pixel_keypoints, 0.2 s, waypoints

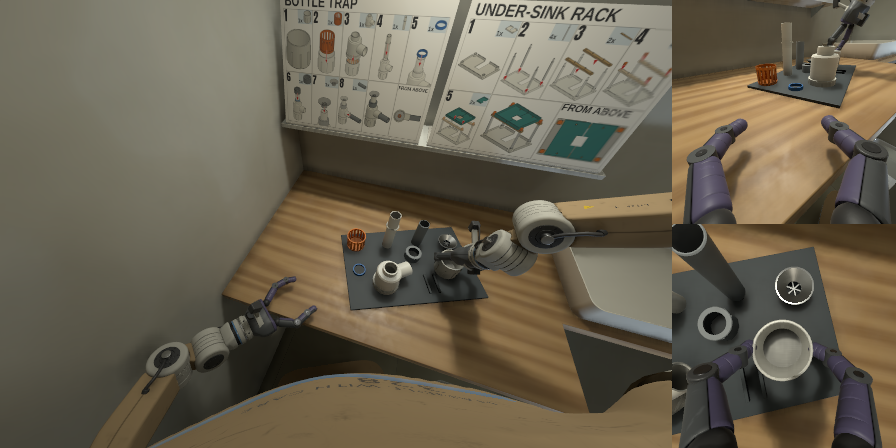R 339 106 650, 8 22 97, 99 13 -10, 60, tips 0 -40 146, 0 37 146. L -96 195 618, 78 -35 51, 61 62 -50, 88, tips 0 52 146, 0 -52 147. Base. Camera 638, 0 -63 -77

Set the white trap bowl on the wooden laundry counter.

R643537451608542458631546462t500517497i500473494 L423640500476629496454580503t500500501i500500500 B500500500
